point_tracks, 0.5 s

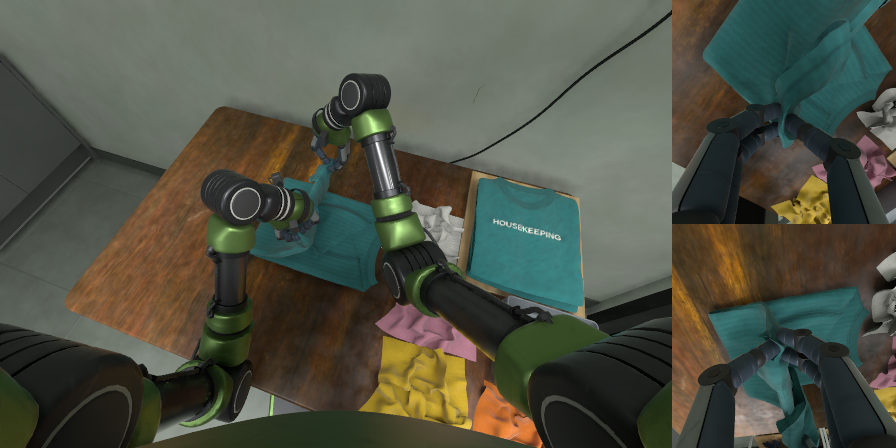R -10 -155 780, 0 50 87, 91 36 -21, 0, tips 0 -13 143, 12 1 146, -12 3 146. L -83 14 684, 3 34 94, 95 -30 8, 0, tips 0 8 145, 12 -10 147, -12 -9 147. Base. Head 0 60. Camera 778, 0 -50 -87
0: (330.3, 125.7, 0.676)
1: (327.5, 160.9, 0.782)
2: (334.6, 163.4, 0.778)
3: (0.000, -0.013, 0.143)
4: (0.012, 0.001, 0.146)
5: (-0.012, 0.003, 0.146)
10: (288.5, 208.4, 0.571)
11: (302.3, 228.0, 0.684)
12: (293.6, 230.7, 0.683)
13: (0.000, 0.008, 0.145)
14: (0.012, -0.010, 0.147)
15: (-0.012, -0.009, 0.147)
base: (0.000, 0.000, 0.000)
head: (-0.001, 1.049)

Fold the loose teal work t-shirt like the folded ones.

0: (338.7, 132.4, 0.684)
1: (334.9, 166.4, 0.791)
2: (342.0, 168.9, 0.786)
3: (0.000, 0.012, 0.129)
4: (0.012, -0.021, 0.133)
5: (-0.012, -0.018, 0.134)
10: (299.6, 213.8, 0.581)
11: (311.1, 233.9, 0.693)
12: (302.5, 236.3, 0.691)
13: (0.000, -0.021, 0.128)
14: (0.012, 0.013, 0.135)
15: (-0.012, 0.016, 0.134)
head: (0.002, 1.049)
